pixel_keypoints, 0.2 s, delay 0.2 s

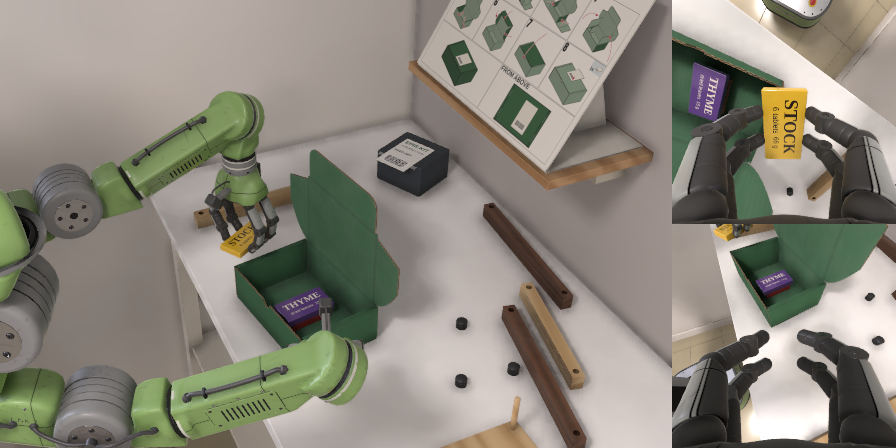R -17 207 1380, -4 11 99, 100 -6 5, 30, tips 18 -24 147, 18 23 146, -18 23 147, -18 -23 146. L -168 21 1663, 0 80 60, -83 -33 45, 44, tips 18 30 146, 18 -30 146, -18 -30 146, -18 30 146. Base. Camera 1125, 0 -81 -59

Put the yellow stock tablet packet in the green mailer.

R491705500474701500503698500t500499500i500500500m500500500r500500500 L444470470438542472454561470t500496499i500506499m500505499r500494499 B500500500
